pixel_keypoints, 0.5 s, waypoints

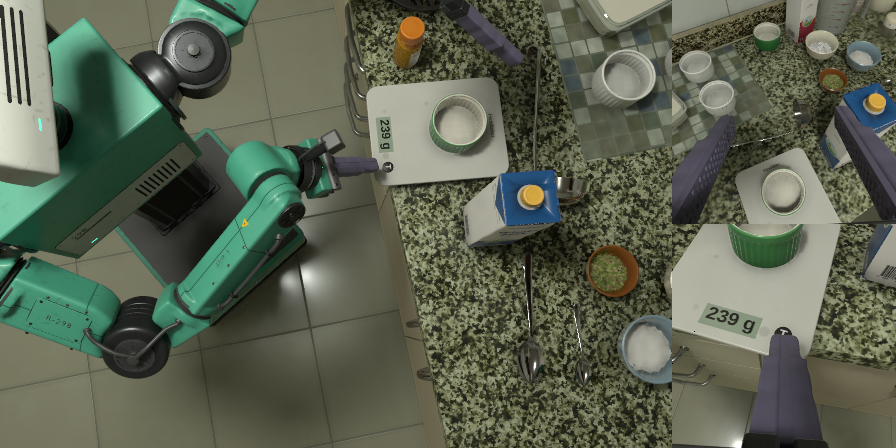R 55 -95 930, 71 -11 70, 30 94 -15, 0. L 206 -229 643, 74 38 55, -28 93 -25, 80. Camera 974, -1 -16 -99

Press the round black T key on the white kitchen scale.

R500416537549402533552418533 L614117500
